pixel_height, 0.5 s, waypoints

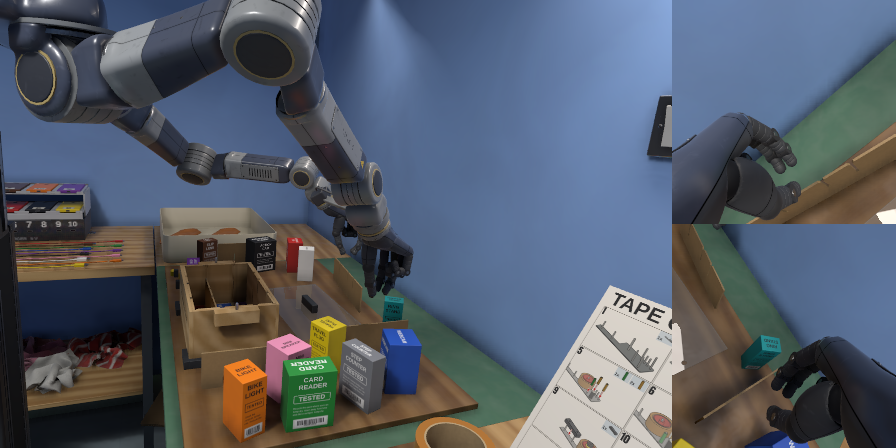R 101 297 806, 0 100 1, 63 -1 77, 15, tips 16 32 125, 24 62 125, 6 62 126, -10 40 66, -21 39 59. L 58 325 1161, 7 100 2, -96 7 -26, 15, tips 15 -32 124, 24 -62 126, 7 -62 125, -10 -40 66, -21 -39 60. Base. Camera 462, 2 22 98, 100 -8 0

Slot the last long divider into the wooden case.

R377287165500500500499t500500500i500500500m500500500r500500500l500500500 L346271073500500500501t500500500i500500500m500500500r500500500l500500500
